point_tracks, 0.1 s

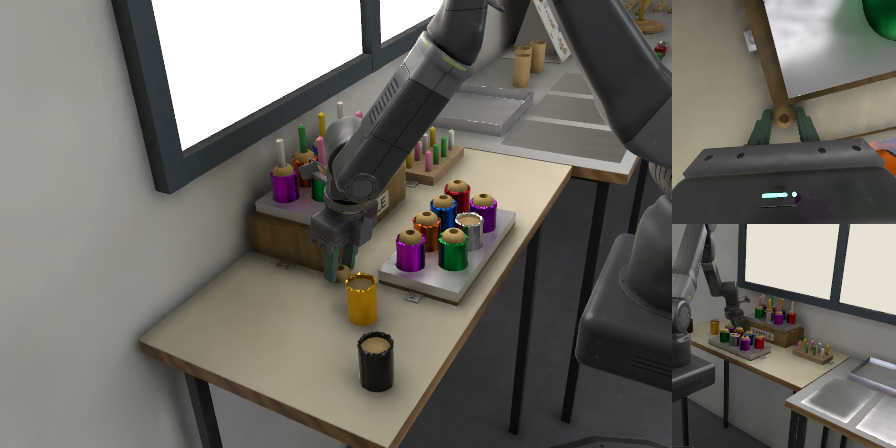R 6 71 1043, -7 79 61, 66 -41 62, 34. Base. Camera 607, -7 -86 -50
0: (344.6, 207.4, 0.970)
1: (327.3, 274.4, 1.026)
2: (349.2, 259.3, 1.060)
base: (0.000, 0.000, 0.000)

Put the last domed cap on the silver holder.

0: (346.2, 185.5, 0.952)
1: (330.1, 253.5, 1.011)
2: (349.6, 241.2, 1.039)
